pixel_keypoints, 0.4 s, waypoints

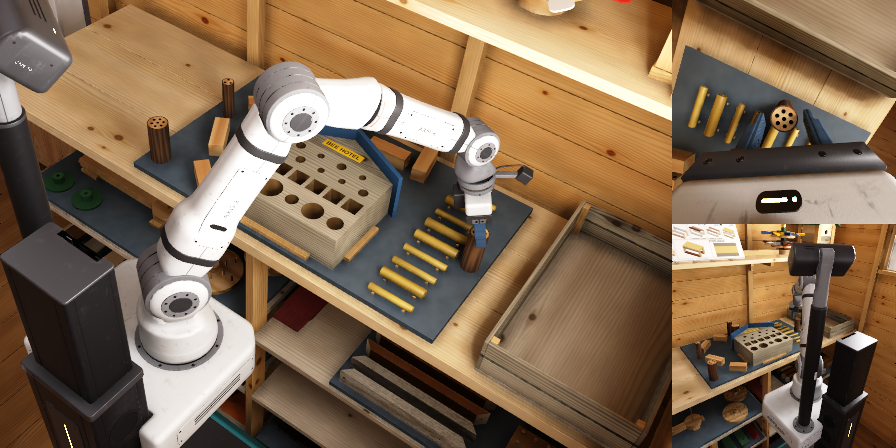R 283 12 1490, 17 70 69, -9 71 -70, 55. Base. Camera 2049, 9 -70 -71

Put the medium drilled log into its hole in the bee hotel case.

R638446506639495504642531507 B500500500
